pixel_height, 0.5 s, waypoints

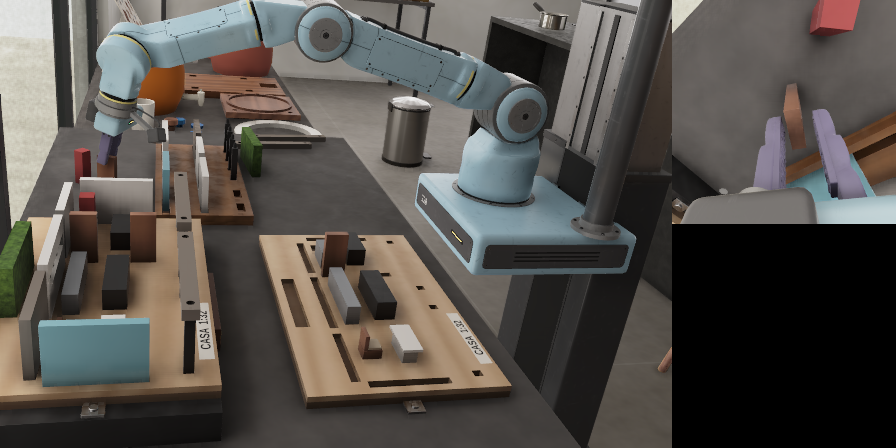R -367 429 1197, -24 97 5, 18 0 98, 22. Base. Camera 508, 4 40 92, 99 -11 0

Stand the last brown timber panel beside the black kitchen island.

R104160070500500500500 B500500500
